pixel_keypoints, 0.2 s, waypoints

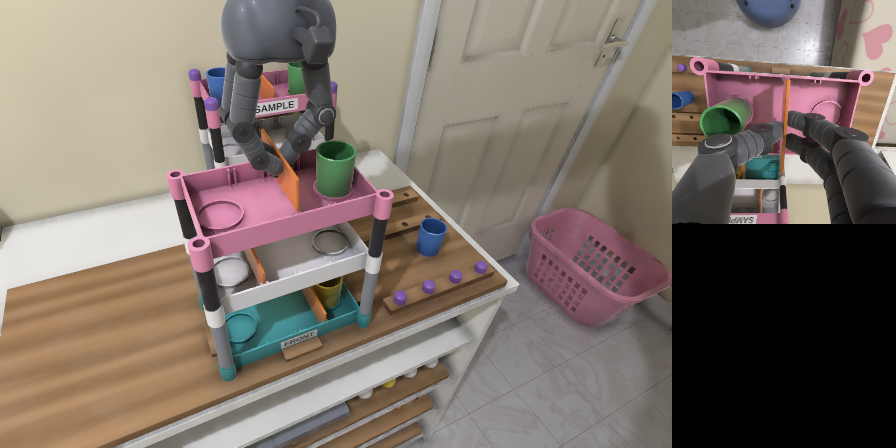R -66 -84 468, -10 76 64, -89 22 -40, 0, tips 0 -10 175, 15 10 177, -15 10 177. Base. Camera 577, 6 -75 -66

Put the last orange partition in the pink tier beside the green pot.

R444232503452391504432395501t500525486i500480490m500479490 B500500500
